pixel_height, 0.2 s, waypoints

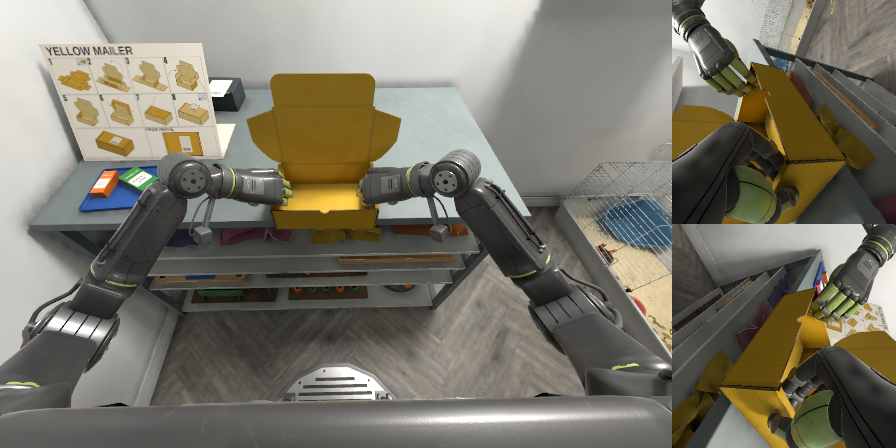R 92 472 419, -1 83 55, -100 0 -2, 5, tips 15 35 124, 22 54 126, 4 55 125, -13 54 122, -28 51 109. L -148 473 417, 0 84 55, -100 0 0, 5, tips 15 -38 124, 21 -58 125, 4 -59 125, -13 -58 122, -27 -56 109. Base. Head -1 54. Camera 535, 0 81 59, 100 0 0

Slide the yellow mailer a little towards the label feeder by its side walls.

R374199064500500500495t501514495i499492497m500496499r501496499l500501500 L273200064500500500495t501489497i500506498m500505498r500504499l500500500 B523503500
